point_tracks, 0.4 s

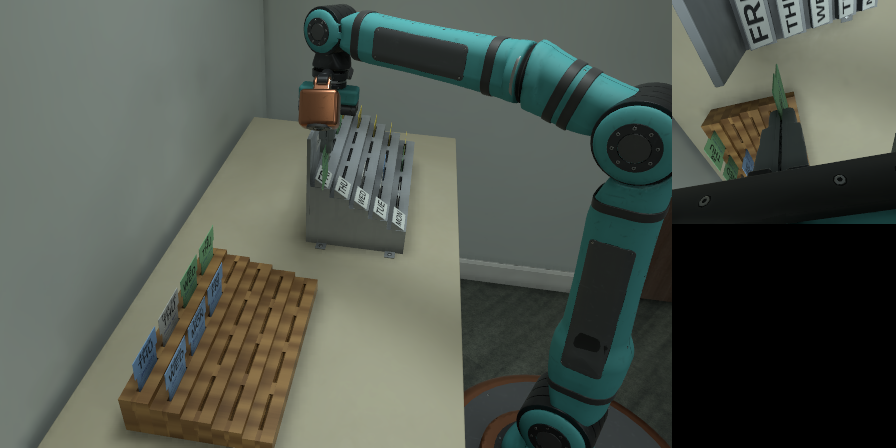R -19 -156 1145, -6 89 46, 99 12 -10, 0. Base. Camera 812, 4 -82 -58
0: (328.7, 85.2, 1.090)
1: (320.4, 144.5, 1.146)
2: (330.4, 145.6, 1.144)
base: (0.000, 0.000, 0.000)

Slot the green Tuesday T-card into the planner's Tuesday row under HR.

0: (362.0, 63.4, 1.169)
1: (353.0, 119.9, 1.226)
2: (362.5, 120.8, 1.224)
